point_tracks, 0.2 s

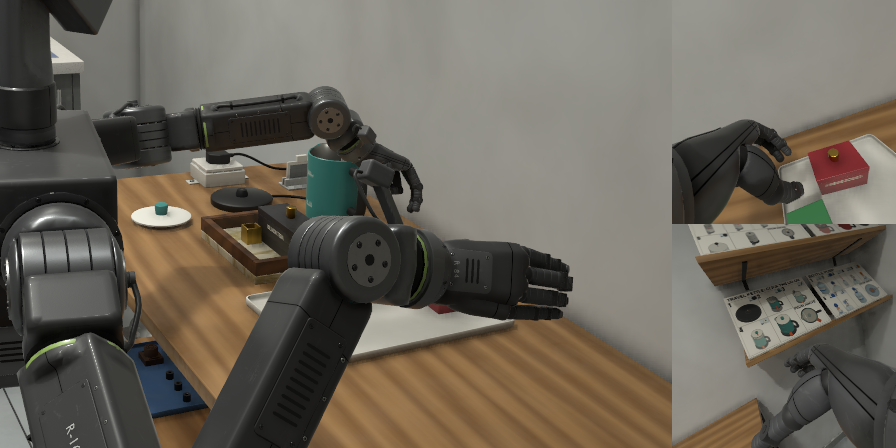R 153 44 1013, 31 15 94, 95 2 -32, 81, tips 13 -10 103, 18 89 104, 3 90 105, -11 90 102, -24 88 86. L 106 -25 1801, 21 97 10, -78 23 -59, 34, tips 13 -16 105, 20 -62 105, 5 -62 105, -8 -34 55, -18 -33 50. Base. Camera 724, 5 -94 -34
0: (479.3, 254.2, 0.901)
1: (450.1, 269.4, 1.029)
2: (560.9, 273.2, 0.997)
3: (0.013, -0.010, 0.103)
4: (0.018, 0.089, 0.104)
5: (0.003, 0.090, 0.105)
6: (-0.011, 0.090, 0.102)
7: (-0.024, 0.088, 0.086)
10: (385.4, 134.4, 1.790)
11: (388.6, 211.2, 1.786)
12: (413.4, 203.9, 1.817)
13: (0.013, -0.016, 0.105)
14: (0.020, -0.062, 0.105)
15: (0.005, -0.062, 0.105)
16: (-0.008, -0.034, 0.055)
17: (-0.018, -0.033, 0.050)
base: (0.000, 0.000, 0.000)

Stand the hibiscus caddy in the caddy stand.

0: (479.1, 254.3, 0.901)
1: (449.9, 269.3, 1.029)
2: (560.7, 273.1, 0.997)
10: (409.1, 142.7, 1.776)
11: (408.8, 220.1, 1.771)
12: (437.0, 213.8, 1.795)
14: (0.020, -0.063, 0.105)
